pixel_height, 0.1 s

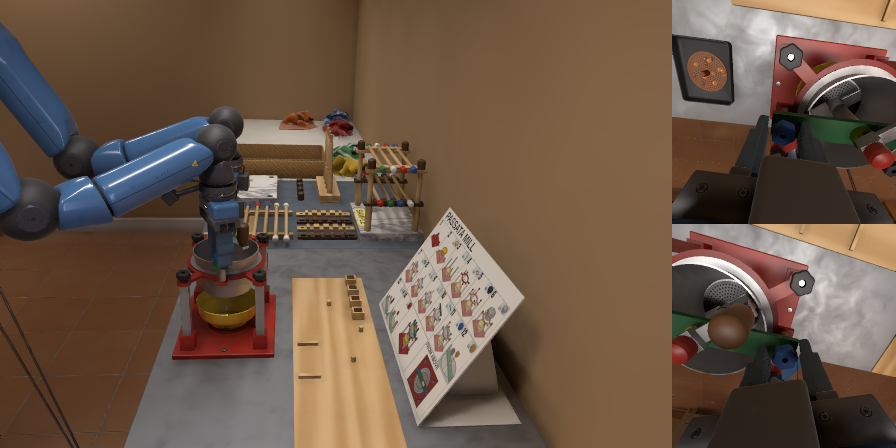R -209 459 945, 0 100 0, 50 0 -86, 36. L -227 459 1131, 0 100 0, 3 0 -100, 36. Base. Camera 683, 2 37 93, 100 -4 0

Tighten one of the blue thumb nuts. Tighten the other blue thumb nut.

R220255224500449500500 L229219225500448500500 B500500500
